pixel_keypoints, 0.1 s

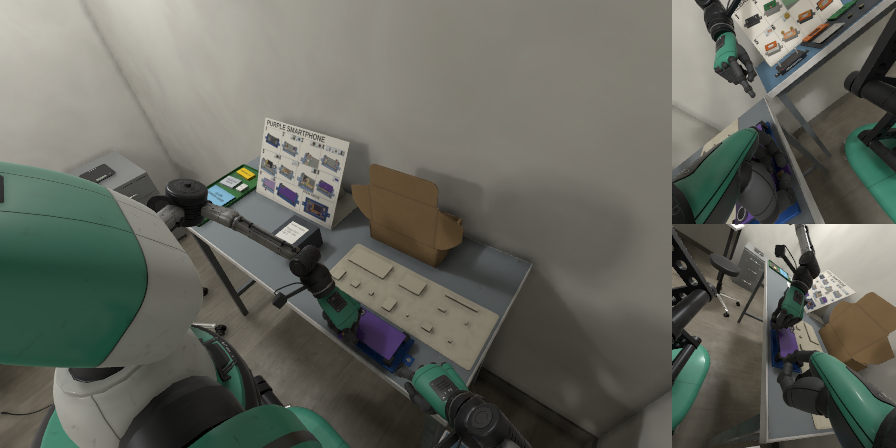R 170 342 617, 9 66 74, -42 -65 63, 0, tips 33 78 95, 29 110 121, 6 40 64, -9 38 59, -22 37 54. L 18 280 794, 12 76 64, -72 -38 58, 3, tips 18 -33 107, 18 -58 108, 7 -44 65, -10 -41 59, -21 -41 53. Base. Camera 760, -14 -73 -67

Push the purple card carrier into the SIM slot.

R588739509583769513577753513t500500500i500500500m500500500r500500500l500500500 L501624499504664497508668503t499497499i500503498m500500500r500500500l500500500 B500500500
